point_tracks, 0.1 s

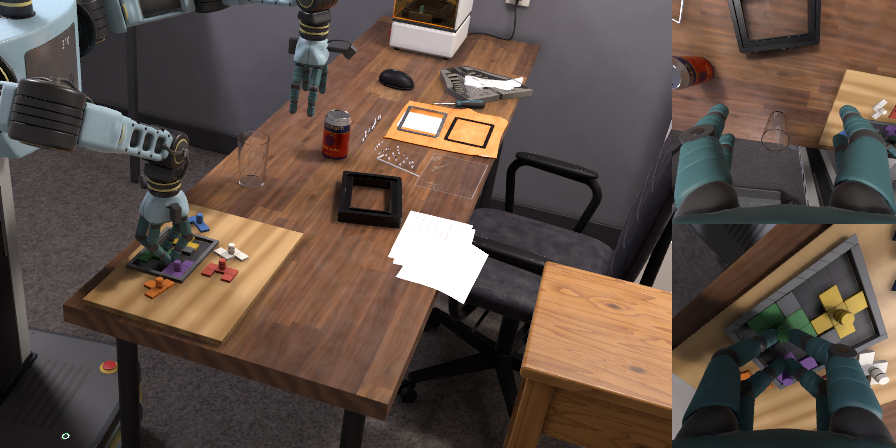R -323 51 1561, -10 85 52, 79 -25 56, 7, tips 19 -12 131, 19 11 131, -19 7 130, -19 -5 130. L -59 -268 1752, -10 85 51, -17 49 -85, 112, tips 19 66 131, 19 -66 131, -19 -66 131, -19 66 131. Base. Camera 1659, 9 -86 -51
0: (163.3, 195.4, 1.499)
1: (157.1, 252.2, 1.554)
2: (170.2, 248.3, 1.569)
3: (0.019, -0.012, 0.131)
4: (0.019, 0.011, 0.131)
5: (-0.019, 0.007, 0.130)
6: (-0.019, -0.005, 0.130)
10: (312.0, 41.8, 1.691)
11: (300.9, 108.1, 1.696)
12: (313.3, 85.7, 1.808)
13: (0.019, 0.066, 0.131)
14: (0.019, -0.066, 0.131)
15: (-0.019, -0.066, 0.131)
16: (-0.019, 0.066, 0.131)
base: (0.000, 0.000, 0.000)

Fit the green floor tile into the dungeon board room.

0: (163.3, 195.7, 1.499)
1: (158.9, 252.0, 1.556)
2: (168.4, 249.1, 1.567)
3: (0.019, -0.004, 0.127)
4: (0.019, -0.002, 0.125)
5: (-0.019, -0.004, 0.125)
6: (-0.019, 0.006, 0.125)
10: (312.1, 41.8, 1.691)
11: (301.0, 108.1, 1.696)
12: (313.4, 85.8, 1.809)
